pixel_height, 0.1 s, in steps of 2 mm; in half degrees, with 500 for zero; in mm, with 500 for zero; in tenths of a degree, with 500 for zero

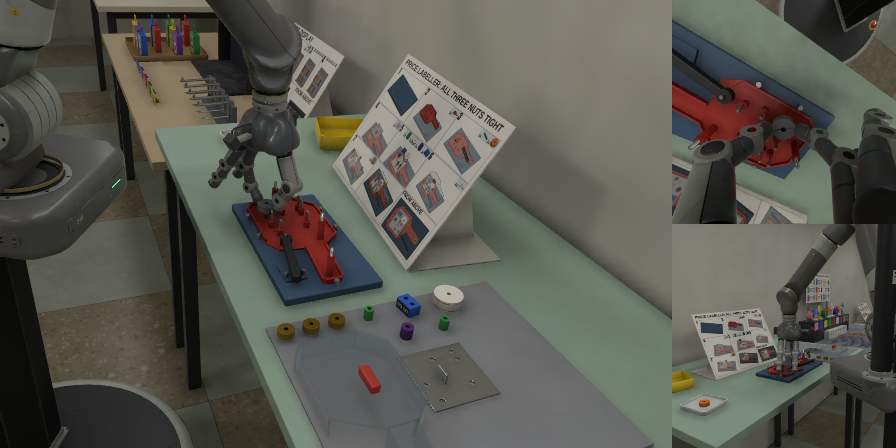R -81 528 969, 0 100 0, -78 0 63, 28, tips 0 -27 176, 30 109 170, 0 24 178, -30 108 169. Base. Camera 1450, 5 51 86, 100 -9 0

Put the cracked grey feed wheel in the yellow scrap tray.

R266181477500500500485t500503499i500505496m500496498r500498501
